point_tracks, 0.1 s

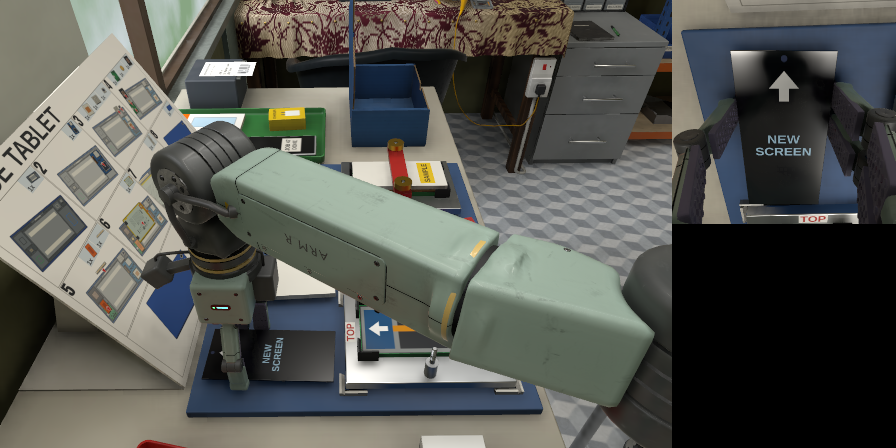R -106 144 577, 1 77 64, 3 -64 77, 69. Camera 1333, -1 -77 -64
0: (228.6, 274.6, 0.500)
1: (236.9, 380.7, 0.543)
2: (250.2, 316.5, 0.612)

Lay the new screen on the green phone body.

0: (238.1, 254.5, 0.486)
1: (246.2, 363.3, 0.530)
2: (258.2, 302.7, 0.595)
